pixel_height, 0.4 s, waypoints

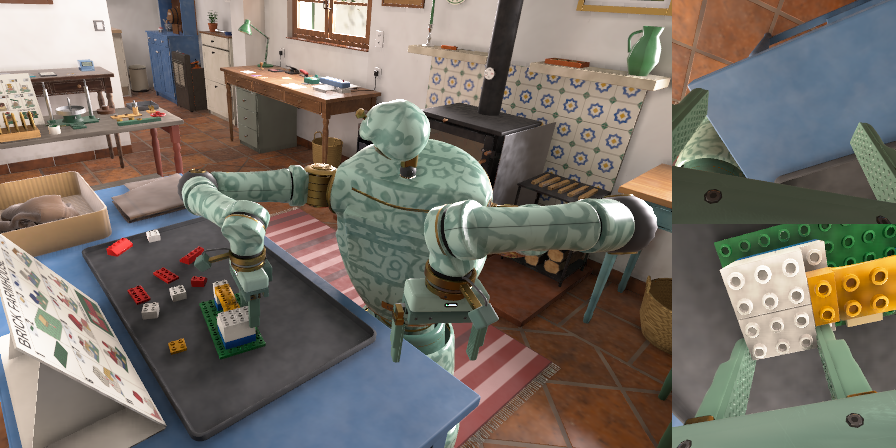R -154 594 733, -1 100 0, -45 0 89, 46. L 172 481 516, -1 100 -1, -100 -1 -9, 110. Base. Camera 664, 2 46 89, 100 -4 0

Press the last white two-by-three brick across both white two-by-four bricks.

R249313067499500499515 L433351183500500500500 B500499500
